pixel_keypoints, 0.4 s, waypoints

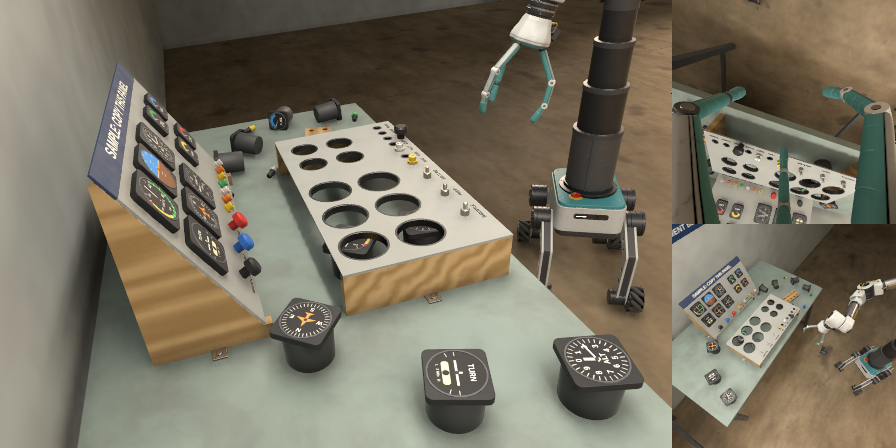R 383 -267 1213, -21 84 49, 9 52 -85, 130, tips 0 -71 200, 62 36 199, -62 36 199. Base. Camera 1392, -8 -85 -53

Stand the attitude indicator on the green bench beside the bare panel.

R685248499654310501678344496t500500500i500500500m500500500 B437514460
